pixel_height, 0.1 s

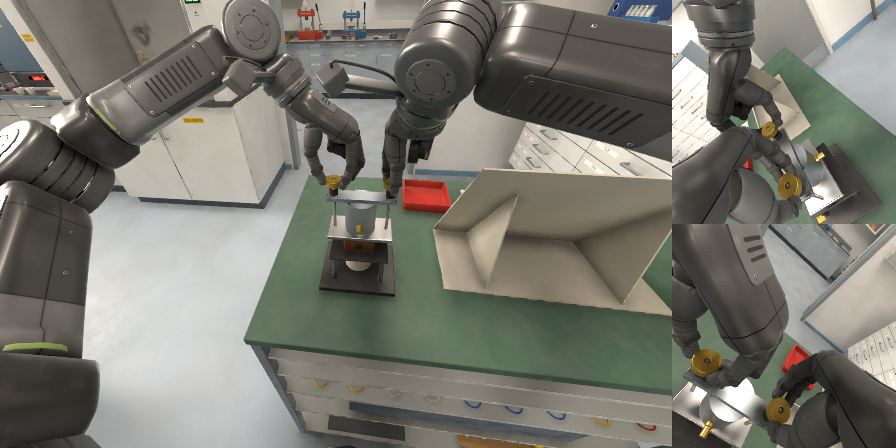R 90 226 364, 0 100 0, 12 0 99, 20, tips 14 28 124, 24 63 126, 6 62 125, -10 42 56, -22 41 51. L -9 225 376, -1 100 1, -99 -1 14, 20, tips 15 -28 124, 24 -63 126, 6 -63 125, -10 -42 57, -22 -41 51. Base. Head 18 37. Camera 463, -2 66 75, 100 3 0

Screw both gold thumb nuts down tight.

R392180237500542500485t503518495i498490497m500493498r499501499l501499501 L332177237499544499485t501484496i498513496m500507497r500499499l500500500 B500500500
